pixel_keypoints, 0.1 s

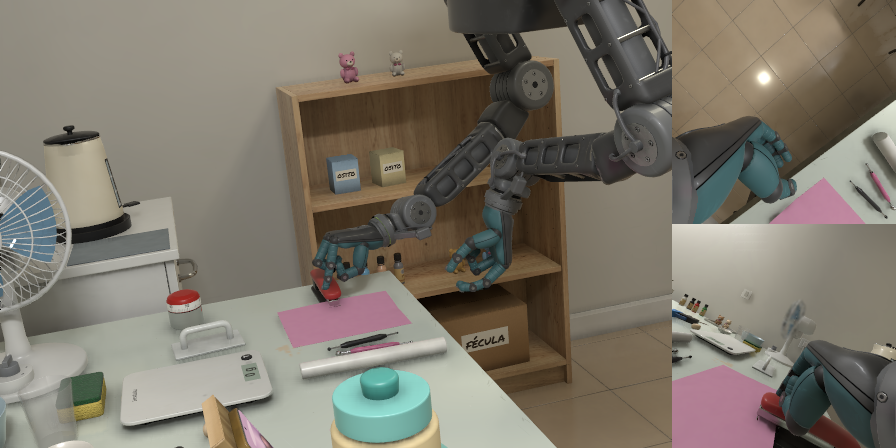R -15 111 1520, -42 90 -10, -83 -43 -36, 0, tips 21 45 80, 17 49 125, 6 44 74, -10 40 66. L 215 90 1445, -82 57 2, -55 -78 -29, 25, tips 15 -27 124, 24 -67 125, 7 -67 125, -10 -40 66. Base. Camera 583, -11 -96 -27

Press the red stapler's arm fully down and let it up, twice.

R520514504500605506491599506t500500500i504482492m500500500r500500501 L678517500614559500628590501t500500500i500500500m500500500r500500500 B500500500
